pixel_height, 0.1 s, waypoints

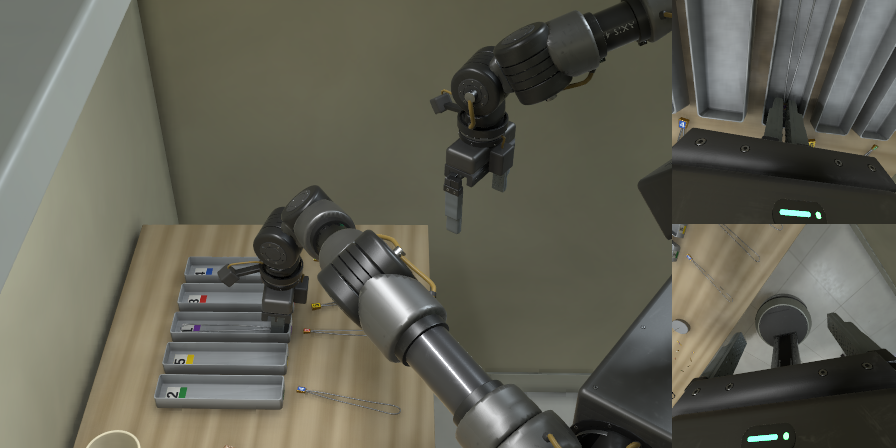R 170 909 1122, 0 100 0, 64 0 77, 110. L -146 1182 1151, -12 99 8, 7 -7 100, 6. Camera 1201, -3 64 77, 100 4 0

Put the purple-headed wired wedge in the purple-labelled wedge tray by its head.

R476202292 L277324019500500500509
